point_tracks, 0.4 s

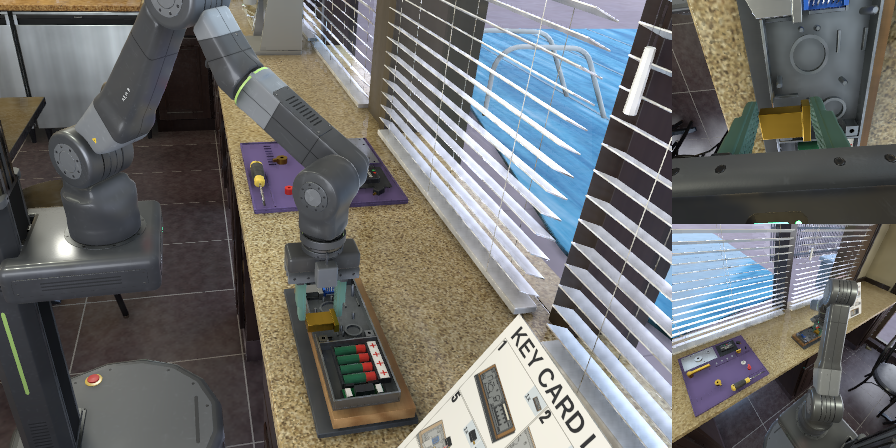R -27 140 940, -5 86 51, 98 -7 21, 49. Base. Camera 1544, 5 -86 -51
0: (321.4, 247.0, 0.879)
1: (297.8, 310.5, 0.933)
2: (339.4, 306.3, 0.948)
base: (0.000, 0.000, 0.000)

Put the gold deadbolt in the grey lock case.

0: (320.9, 246.1, 0.881)
1: (300.4, 309.3, 0.936)
2: (335.9, 305.7, 0.948)
